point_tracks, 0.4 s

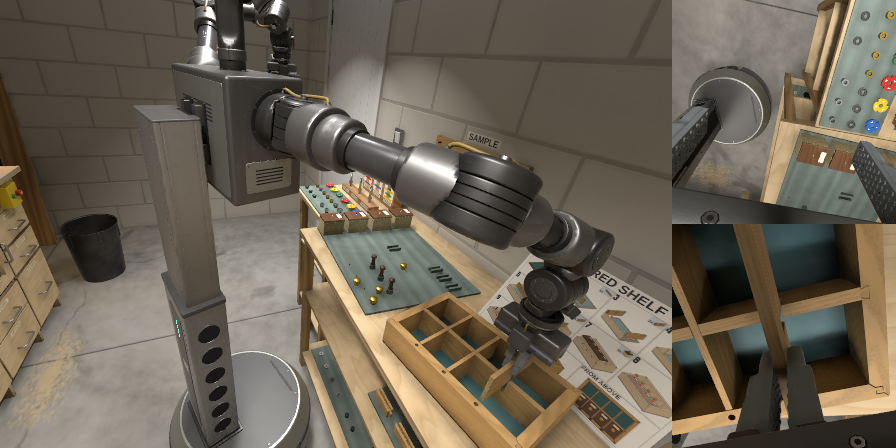R 359 287 626, -8 88 47, 53 44 -73, 7. L -224 -528 1268, -9 88 47, 93 -9 34, 110. Base. Camera 1519, 8 -88 -47
0: (534.4, 321.3, 0.569)
1: (505.2, 359.3, 0.636)
2: (517.7, 369.5, 0.616)
10: (280.8, 62.3, 1.213)
11: (296.1, 95.8, 1.291)
12: (264.7, 94.2, 1.246)
base: (0.000, 0.000, 0.000)

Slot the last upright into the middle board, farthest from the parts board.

0: (532.1, 324.6, 0.575)
1: (505.0, 363.1, 0.639)
2: (514.2, 370.7, 0.624)
10: (280.9, 62.3, 1.213)
11: (296.2, 95.9, 1.291)
12: (264.8, 94.2, 1.246)
